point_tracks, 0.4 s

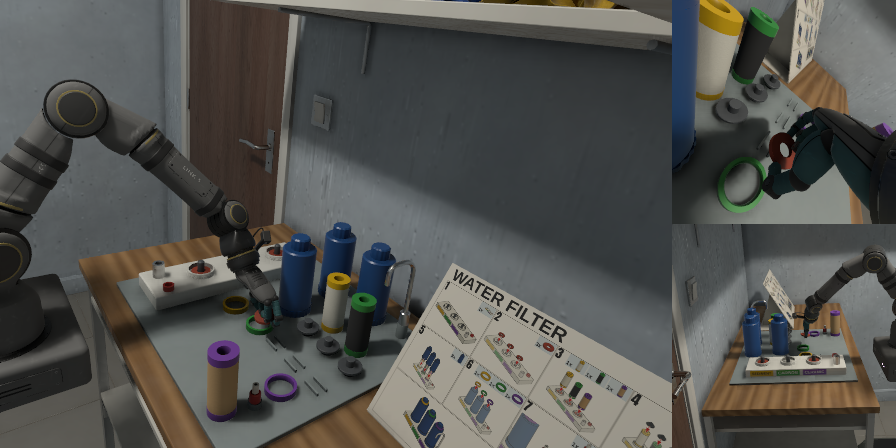R -141 192 917, -2 87 50, 61 41 -68, 26, tips 13 13 90, 13 66 91, 5 37 60. Base. Camera 608, 12 -91 -39
0: (262.0, 269.7, 0.857)
1: (259.5, 311.7, 0.933)
2: (271.2, 324.2, 0.902)
3: (0.013, 0.013, 0.090)
4: (0.013, 0.066, 0.091)
5: (0.005, 0.037, 0.060)
base: (0.000, 0.000, 0.000)

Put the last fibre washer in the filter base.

0: (254.2, 228.4, 0.942)
1: (250.0, 271.5, 1.012)
2: (260.2, 281.4, 0.981)
4: (0.013, 0.065, 0.091)
